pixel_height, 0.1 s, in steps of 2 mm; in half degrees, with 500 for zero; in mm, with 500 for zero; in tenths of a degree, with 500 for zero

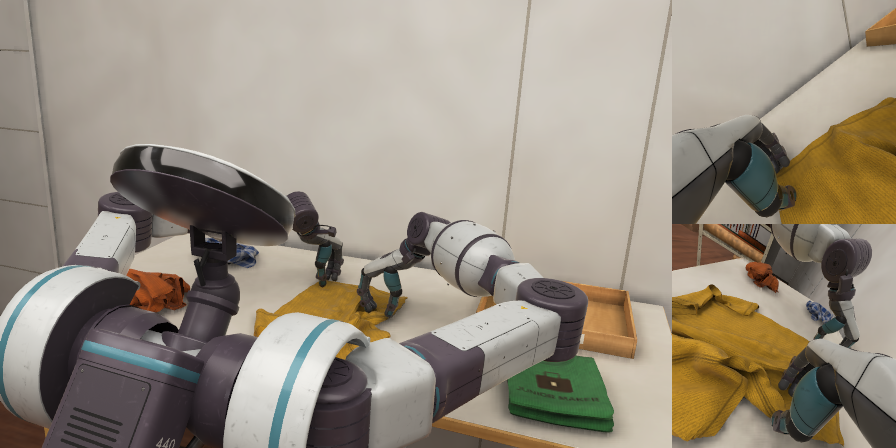R 127 659 1415, 0 100 0, -81 0 59, 34, tips 21 31 153, 30 85 154, 6 86 155. L -7 663 1618, 1 100 1, -48 1 -87, 31, tips 22 -32 153, 30 -84 155, 6 -84 155. Base. Camera 1487, 1 30 96, 100 -3 0

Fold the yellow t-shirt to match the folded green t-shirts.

R377310409500500500500t500500500i500500500m500501500 L326279409500500500501t500500500i500500500m500500500 B500500500
